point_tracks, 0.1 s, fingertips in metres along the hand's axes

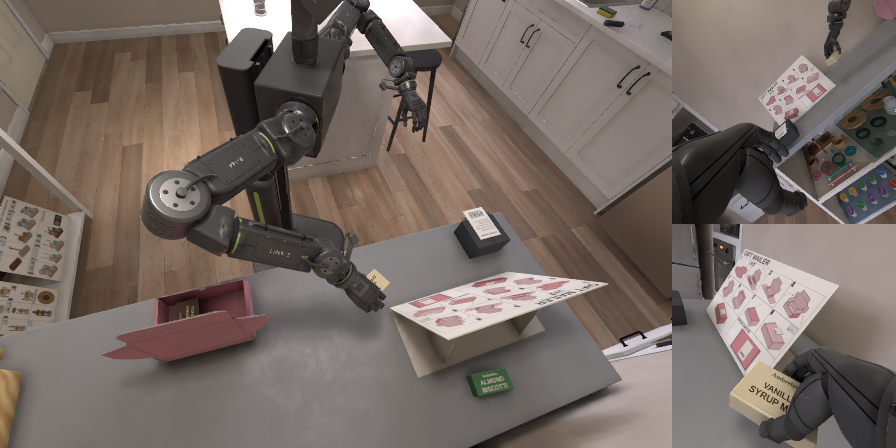R 88 169 766, 20 28 94, 73 59 -33, 49, tips 13 6 105, 18 68 105, 3 68 105, -10 68 102, -23 67 92. L 268 -353 1085, 8 78 62, -38 -55 74, 47, tips 13 -10 105, 18 -69 105, 3 -69 105, -10 -70 102, -23 -71 92. Base. Camera 1689, 7 -55 -84
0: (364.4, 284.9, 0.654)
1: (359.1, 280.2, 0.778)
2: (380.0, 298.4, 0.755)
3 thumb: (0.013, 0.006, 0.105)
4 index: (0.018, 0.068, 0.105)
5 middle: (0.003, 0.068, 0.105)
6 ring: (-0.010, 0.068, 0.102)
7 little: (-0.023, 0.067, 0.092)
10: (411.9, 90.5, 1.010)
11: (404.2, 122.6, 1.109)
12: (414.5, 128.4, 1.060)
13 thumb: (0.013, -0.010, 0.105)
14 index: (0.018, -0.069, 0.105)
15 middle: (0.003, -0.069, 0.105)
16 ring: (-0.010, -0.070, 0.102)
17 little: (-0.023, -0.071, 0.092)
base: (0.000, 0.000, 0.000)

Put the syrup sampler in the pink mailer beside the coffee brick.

0: (364.4, 284.8, 0.654)
1: (361.2, 282.0, 0.775)
2: (377.8, 296.4, 0.757)
3 thumb: (0.011, 0.035, 0.100)
4 index: (0.018, 0.053, 0.103)
5 middle: (0.003, 0.061, 0.104)
6 ring: (-0.010, 0.064, 0.102)
7 little: (-0.023, 0.065, 0.092)
10: (411.9, 90.4, 1.010)
11: (404.2, 122.6, 1.110)
12: (414.5, 128.4, 1.060)
13 thumb: (0.013, -0.009, 0.105)
14 index: (0.018, -0.070, 0.105)
17 little: (-0.023, -0.072, 0.092)
